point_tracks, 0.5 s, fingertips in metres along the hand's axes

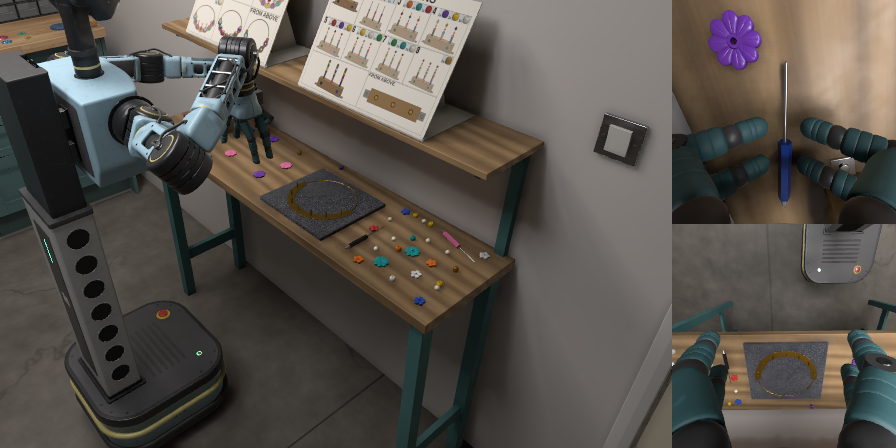R -211 -185 1344, -1 81 58, -67 -44 60, 112, tips 19 -66 131, 19 66 131, -19 66 131, -19 -66 131. L -283 -317 1990, 6 87 49, -87 28 -40, 23, tips 19 20 109, 19 -20 109, -19 -20 109, -19 19 109. Base. Camera 1706, 1 -81 -58
0: (240.8, 96.4, 1.274)
1: (261.7, 154.7, 1.305)
2: (229.4, 134.6, 1.384)
3 thumb: (0.019, -0.066, 0.131)
4 index: (0.019, 0.066, 0.131)
5 middle: (-0.019, 0.066, 0.131)
6 ring: (-0.019, -0.066, 0.131)
10: (249.0, 98.1, 1.931)
11: (247.7, 133.2, 1.981)
12: (259.3, 130.4, 1.998)
13 thumb: (0.019, 0.020, 0.109)
14 index: (0.019, -0.020, 0.109)
15 middle: (-0.019, -0.020, 0.109)
16 ring: (-0.019, 0.019, 0.109)
base: (0.000, 0.000, 0.000)

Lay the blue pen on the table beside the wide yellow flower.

0: (240.7, 96.4, 1.274)
1: (261.6, 154.7, 1.305)
2: (229.3, 134.7, 1.383)
10: (249.0, 100.5, 1.936)
11: (247.8, 135.4, 1.986)
12: (259.4, 132.6, 2.003)
16 ring: (-0.019, 0.021, 0.110)
